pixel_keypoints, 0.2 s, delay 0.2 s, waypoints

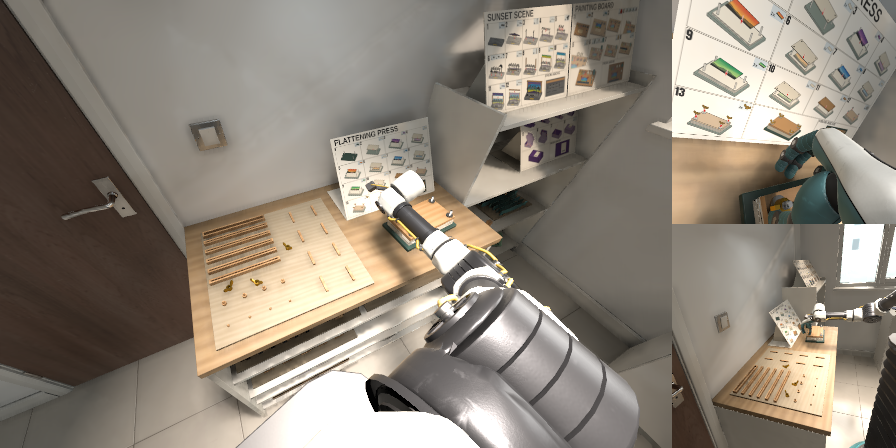R 199 -45 921, 0 69 72, 15 -72 68, 38, tips 9 19 124, 24 72 125, 7 72 125, -10 40 66, -21 39 59. Base. Head -40 46. Camera 707, 0 -69 -72

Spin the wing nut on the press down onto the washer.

R559435502553482506553469498t509503501i500500500m500500499r500500499l500500500 B500500500 E501500
